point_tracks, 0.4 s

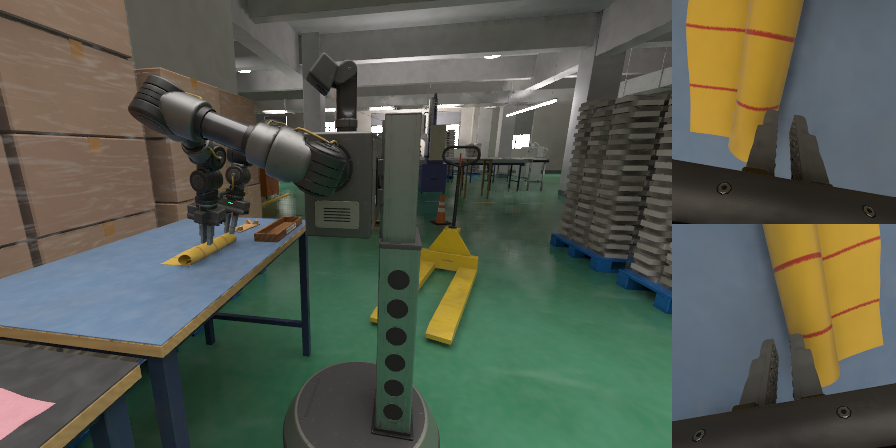R -402 23 1151, -21 96 15, -96 -24 16, 13. L -431 54 1019, -16 91 38, 96 23 -16, 13. Base. Camera 1156, -1 -97 -23
0: (233.5, 198.0, 1.132)
1: (232.4, 230.2, 1.148)
2: (224.5, 228.1, 1.153)
10: (205.9, 205.7, 0.973)
11: (210.3, 240.4, 1.016)
12: (201.6, 238.0, 1.022)
base: (0.000, 0.000, 0.000)

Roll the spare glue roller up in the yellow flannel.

0: (231.9, 203.7, 1.139)
1: (230.8, 235.6, 1.155)
2: (222.9, 233.5, 1.160)
10: (204.2, 212.5, 0.981)
11: (208.6, 246.7, 1.023)
12: (200.0, 244.3, 1.029)
